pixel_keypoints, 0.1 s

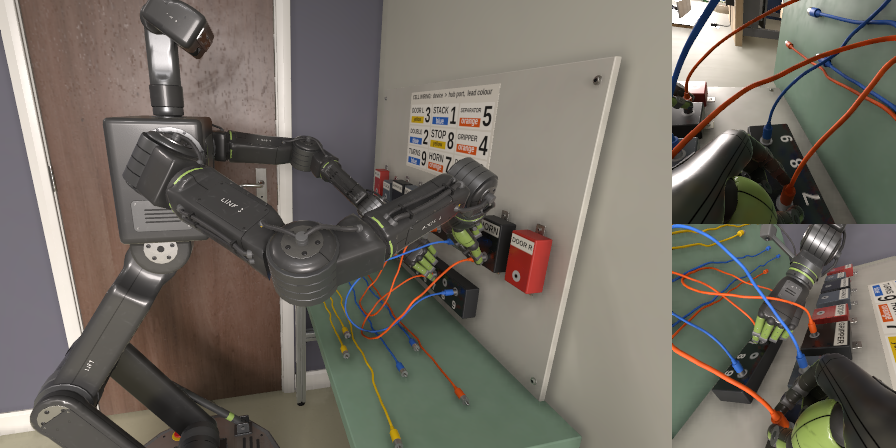R 278 66 749, 53 77 35, -23 -27 93, 1, tips 15 34 124, 16 58 126, 7 44 67, -10 40 59, -21 40 54. L 238 130 958, 66 65 37, -24 -29 93, 12, tips 15 -28 124, 15 -66 125, 6 -43 74, -10 -40 66, -22 -39 59. Base. Camera 497, 2 -96 -29

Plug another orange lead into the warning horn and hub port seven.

R611477500639548504634544496t503526489i505473487m500500497r500501498l500500499 L563529500588570496592576504t500500500i500500500m500500500r500500500l500500500 B500500500
